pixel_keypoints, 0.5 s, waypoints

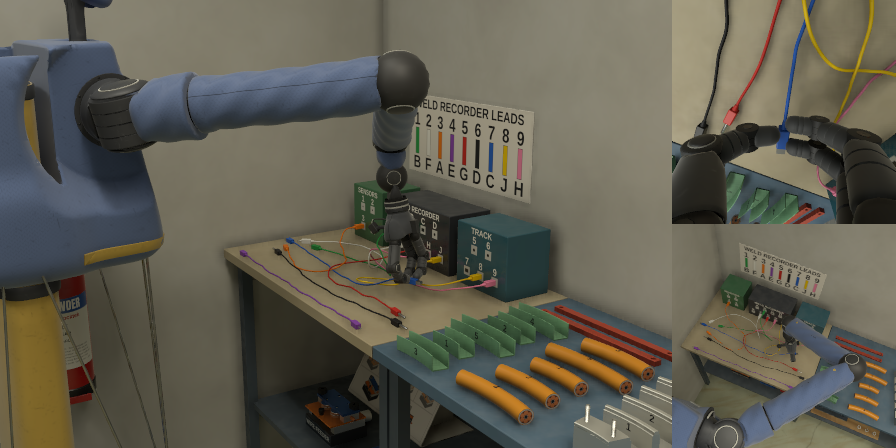R 182 141 2078, 18 97 15, 55 -22 80, 6, tips 0 -16 158, 15 11 159, -15 13 160. Base. Camera 739, -2 -97 -26

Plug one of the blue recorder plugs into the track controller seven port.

R576495505585564513584560511t500516490i500489494m500485492 B500500500
